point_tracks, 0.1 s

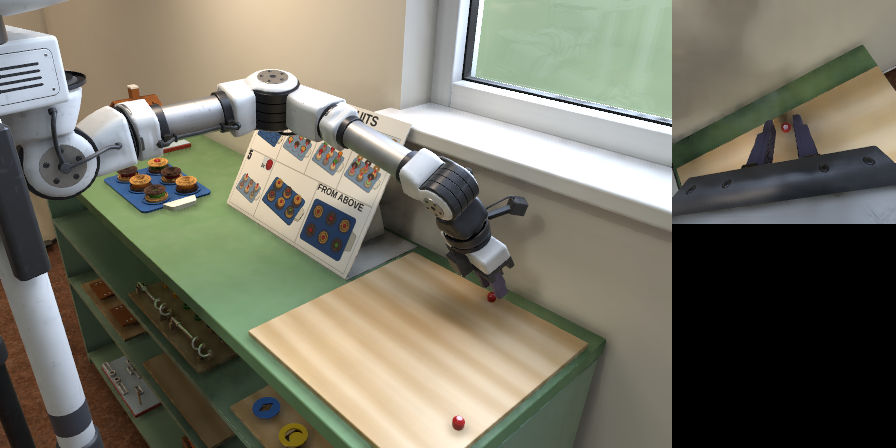R 263 102 927, 45 66 60, 43 43 -80, 25. Camera 560, 0 -89 -46
0: (470.2, 237.4, 0.856)
1: (483.6, 277.0, 0.945)
2: (501.4, 291.0, 0.909)

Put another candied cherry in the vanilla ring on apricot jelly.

0: (469.2, 242.3, 0.860)
1: (482.6, 281.2, 0.950)
2: (500.3, 295.3, 0.913)
